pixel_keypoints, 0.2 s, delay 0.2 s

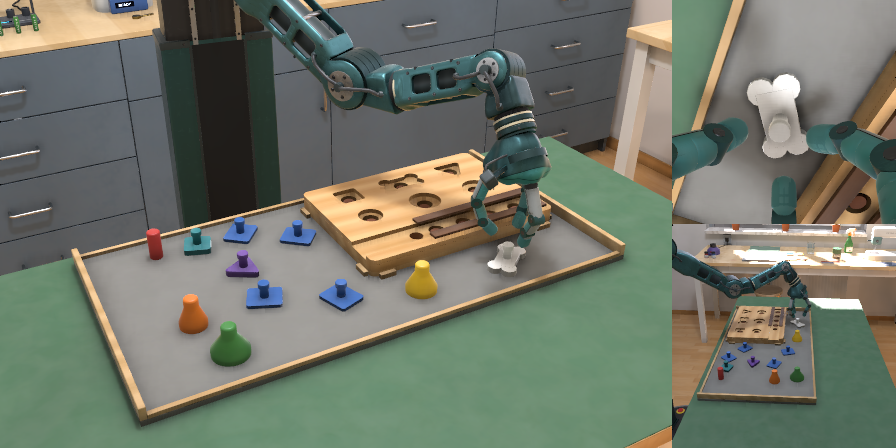R 275 4 1230, 2 87 50, -38 -46 80, 45, tips 0 -37 153, 23 13 153, -24 14 153. Base. Camera 699, -2 -86 -50

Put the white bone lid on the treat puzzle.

R678409498679521506662503490t500514497i489494496m512493496 B500500500
